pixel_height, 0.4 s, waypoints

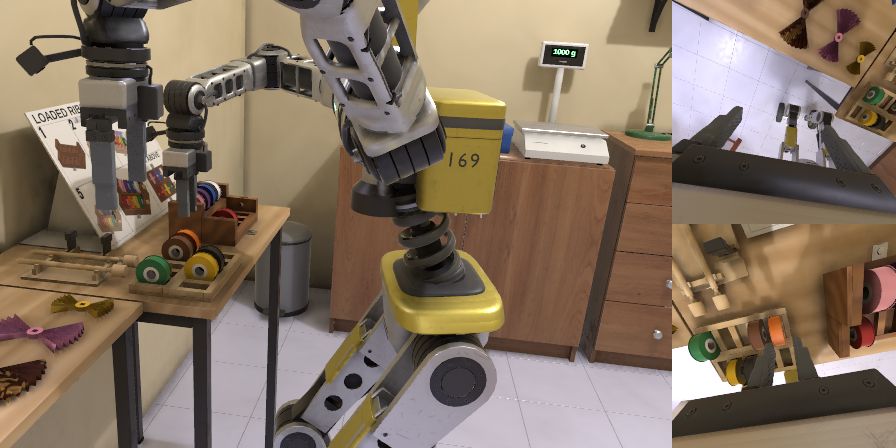R -264 353 1110, 0 100 0, 13 -1 99, 26. L -232 189 671, 0 100 0, -4 0 100, 110. Base. Camera 458, 2 31 95, 100 -6 0

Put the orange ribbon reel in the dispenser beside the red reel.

R183216089500500500500 L123183268500500500500 B500500500
